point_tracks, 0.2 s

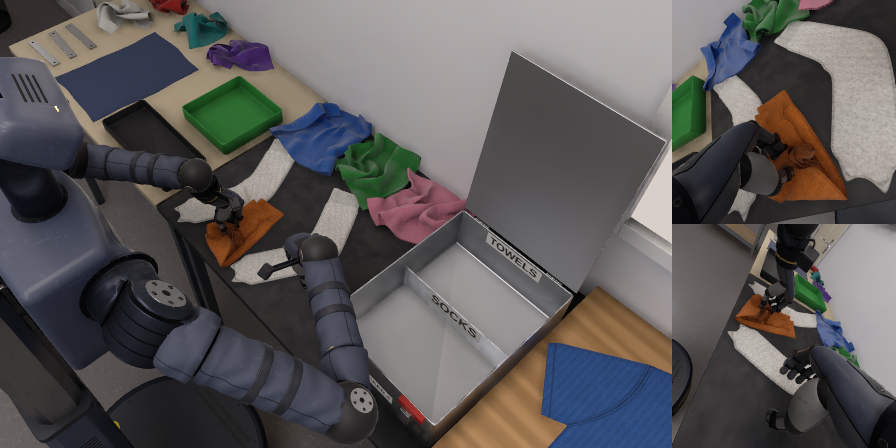R -80 103 1385, 2 61 79, -37 -73 57, 53, tips 15 13 124, 21 81 125, 4 81 125, -12 81 122, -27 82 109. L -266 14 1537, -19 79 59, -56 40 -72, 5, tips 15 -40 123, 22 -60 126, 4 -59 126, -13 -54 122, -27 -55 109. Base. Camera 2062, -1 -61 -79
0: (294.6, 237.9, 1.290)
1: (303.9, 283.3, 1.364)
2: (292.8, 257.6, 1.405)
3: (0.015, 0.013, 0.124)
4: (0.021, 0.081, 0.125)
5: (0.004, 0.081, 0.125)
6: (-0.012, 0.081, 0.122)
7: (-0.027, 0.082, 0.109)
10: (230.1, 188.6, 1.467)
11: (222.0, 231.0, 1.528)
12: (229.1, 226.8, 1.546)
13: (0.015, -0.040, 0.123)
14: (0.022, -0.060, 0.126)
15: (0.004, -0.059, 0.126)
16: (-0.013, -0.054, 0.122)
17: (-0.027, -0.055, 0.109)
base: (0.000, 0.000, 0.000)

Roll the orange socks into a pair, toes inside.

0: (294.7, 237.9, 1.290)
1: (304.0, 283.3, 1.364)
2: (293.0, 257.6, 1.406)
5: (0.004, 0.080, 0.125)
6: (-0.012, 0.081, 0.121)
10: (235.1, 186.9, 1.481)
11: (222.7, 230.7, 1.530)
12: (228.2, 228.4, 1.546)
13: (0.018, -0.067, 0.110)
14: (0.020, -0.042, 0.119)
15: (0.004, -0.050, 0.121)
